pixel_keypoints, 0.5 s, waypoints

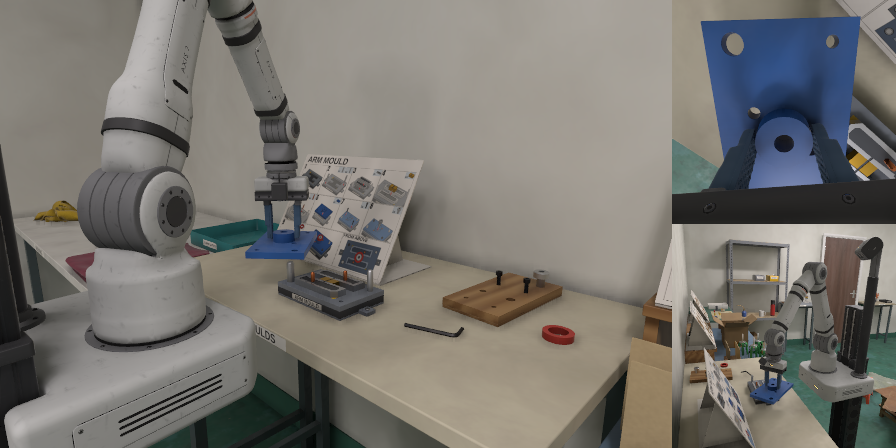R -115 18 992, 1 98 21, 100 -1 -3, 48. Camera 344, -2 -98 -21

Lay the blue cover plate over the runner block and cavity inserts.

R472432436463522420486516454
